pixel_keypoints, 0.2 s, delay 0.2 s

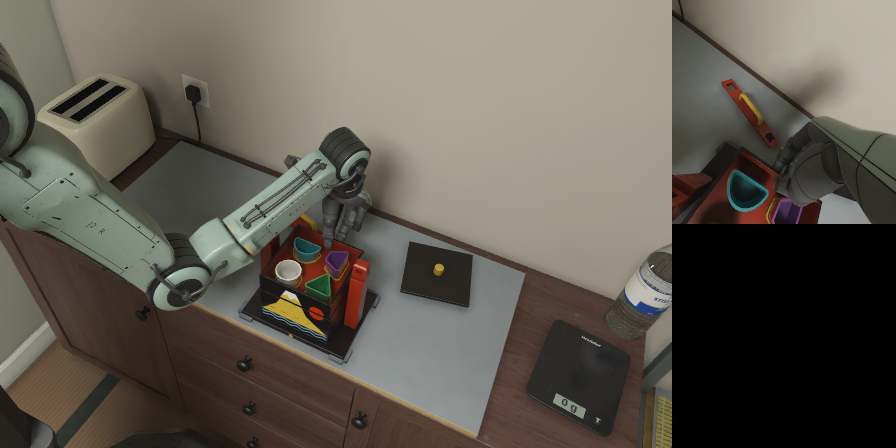R -10 31 1127, -24 87 44, 39 -33 86, 1, tips 19 47 148, 31 66 149, 7 67 149, -14 51 67. Base. Camera 1798, 7 -69 -72

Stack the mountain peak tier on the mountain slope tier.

R508447505493525507495522502t502525489i498488495m499488494r500500500 B500500500
